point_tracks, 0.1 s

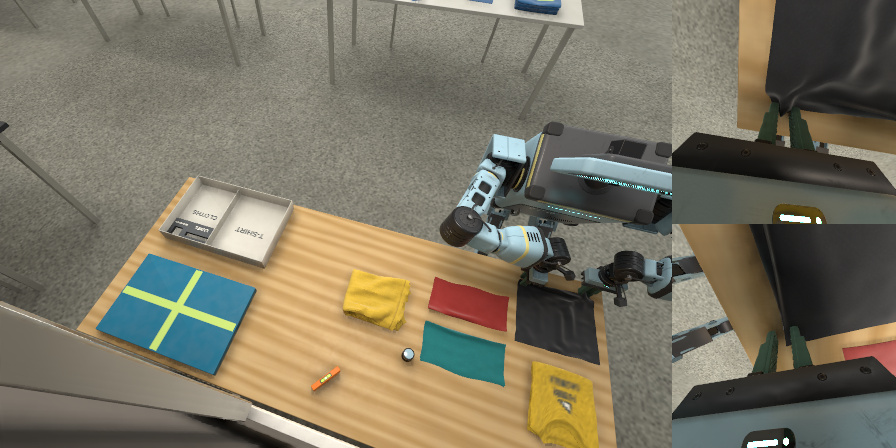R 675 199 1190, 3 55 84, -34 79 -51, 19. L 873 237 1162, 2 54 84, -94 -27 19, 16. Base. Camera 1136, -2 -54 -84
0: (539.8, 263.8, 1.089)
1: (523.7, 273.9, 1.199)
2: (523.2, 283.4, 1.180)
10: (607.6, 277.0, 1.061)
11: (578.8, 289.2, 1.165)
12: (590.2, 292.4, 1.158)
base: (0.000, 0.000, 0.000)

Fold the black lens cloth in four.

0: (539.9, 262.9, 1.093)
1: (523.5, 271.6, 1.206)
2: (523.0, 283.3, 1.182)
10: (608.9, 277.8, 1.061)
11: (578.9, 289.6, 1.167)
12: (592.5, 293.4, 1.158)
